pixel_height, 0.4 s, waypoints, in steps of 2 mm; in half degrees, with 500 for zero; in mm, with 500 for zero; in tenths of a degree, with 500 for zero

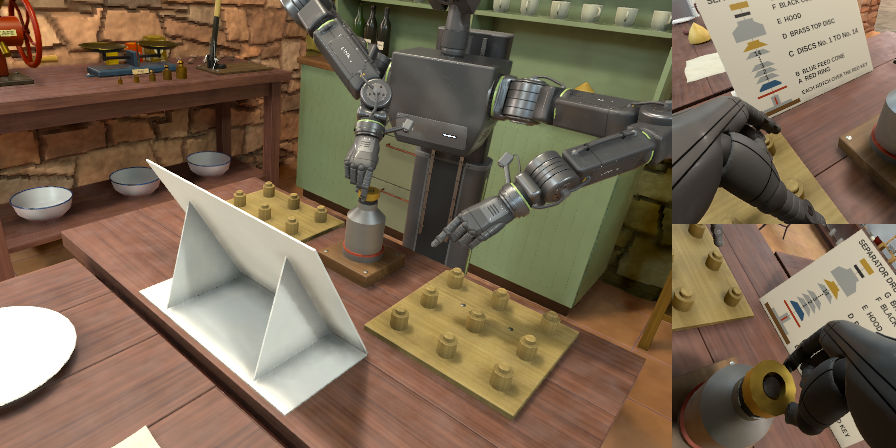R 93 409 973, 1 100 1, -24 1 -97, 6, tips -5 30 99, 13 58 104, 5 37 53, -9 36 47, -18 35 43. L 255 427 834, -32 84 43, 79 0 61, 59, tips 13 9 104, 12 -88 104, 5 -37 62, -8 -34 55, -18 -33 50. Base. Camera 1346, 3 45 89, 100 -8 0

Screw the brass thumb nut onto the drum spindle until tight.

R367190470499557501495t517509501i503478494m500500500r501499500l500499501 L453235460500499500499t500500500i500500500m500500500r500500500l500500499 B500500500
